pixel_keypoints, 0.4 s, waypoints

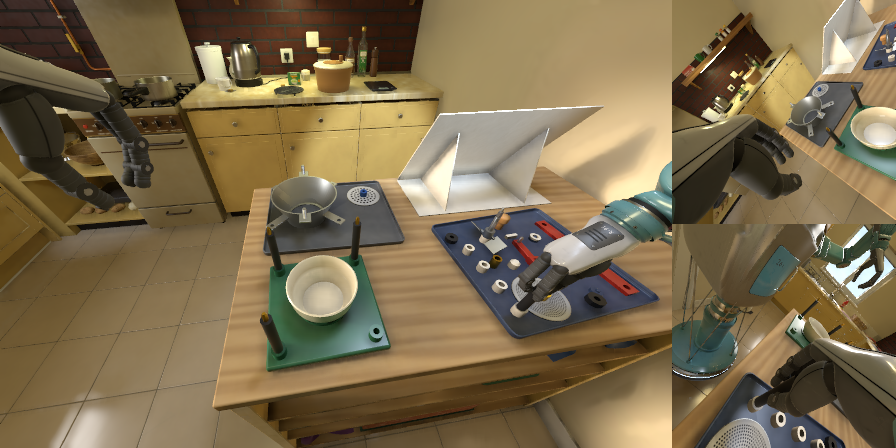R 349 112 405, -3 74 67, -99 7 -13, 9, tips 15 33 125, 25 56 126, 6 59 126. L -229 -40 249, 0 74 68, -17 66 -73, 25, tips 15 -27 124, 23 -66 126, 6 -67 125. Base. Camera 1301, 0 -74 -67

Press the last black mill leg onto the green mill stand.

R759519490709593491699595494t502515495i498495497m500494497 L180228501262462494301423507t500500500i500500500m500500500 B500500500
